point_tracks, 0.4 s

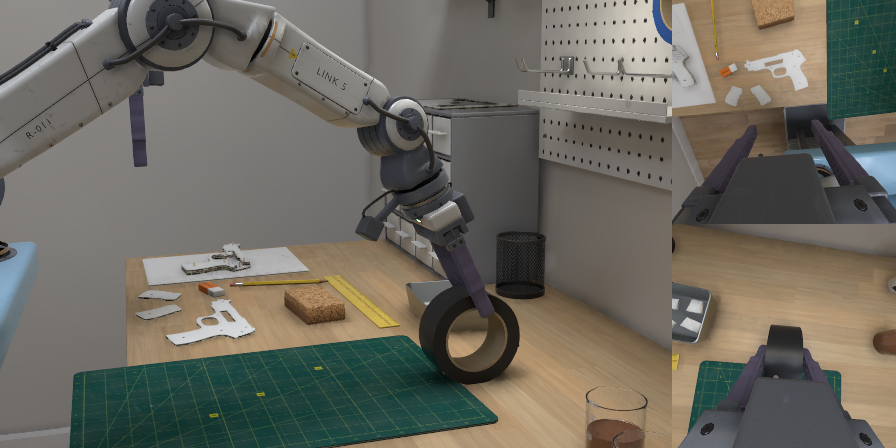R 172 95 1075, 44 86 28, 27 17 -95, 48. L -285 -101 1254, 2 98 20, 23 19 -95, 80. Camera 409, -2 -98 -20
0: (434.2, 216.6, 1.042)
1: (462.1, 292.9, 1.107)
2: (485.0, 306.7, 1.043)
10: (132.8, 69.5, 1.230)
11: (139.3, 157.5, 1.206)
12: (138.1, 149.8, 1.302)

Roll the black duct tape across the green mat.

0: (390.6, 235.1, 1.054)
1: (443.2, 301.7, 1.109)
2: (453.1, 317.0, 1.045)
10: (132.9, 69.6, 1.230)
11: (139.4, 157.6, 1.206)
12: (138.2, 149.9, 1.302)
